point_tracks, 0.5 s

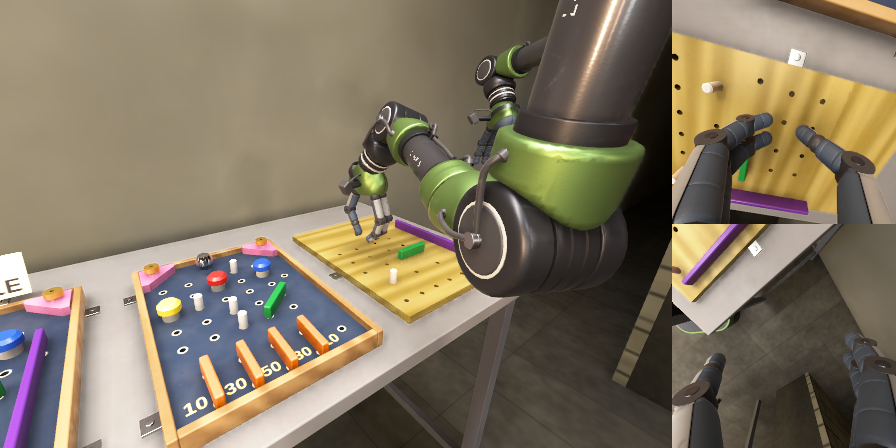R 421 -161 835, 0 93 36, -5 -36 93, 126, tips 0 -75 146, 12 74 147, -12 74 147. L 66 17 693, 0 94 35, -70 -25 67, 25, tips 0 22 146, 12 -21 146, -12 -20 147. Base. Camera 336, 0 -93 -36
0: (501.5, 114.8, 0.791)
1: (508.6, 167.8, 0.766)
2: (479.8, 157.9, 0.903)
3: (0.000, -0.075, 0.146)
4: (0.012, 0.074, 0.147)
5: (-0.012, 0.074, 0.147)
10: (366.8, 177.0, 0.650)
11: (357.3, 227.9, 0.708)
12: (372.8, 233.4, 0.678)
13: (0.000, 0.022, 0.146)
14: (0.012, -0.021, 0.146)
15: (-0.012, -0.020, 0.147)
base: (0.000, 0.000, 0.000)

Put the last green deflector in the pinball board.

0: (501.5, 114.8, 0.792)
1: (508.6, 167.8, 0.767)
2: (479.7, 158.0, 0.903)
10: (415.6, 178.3, 0.672)
11: (403.1, 227.1, 0.733)
12: (418.4, 233.2, 0.699)
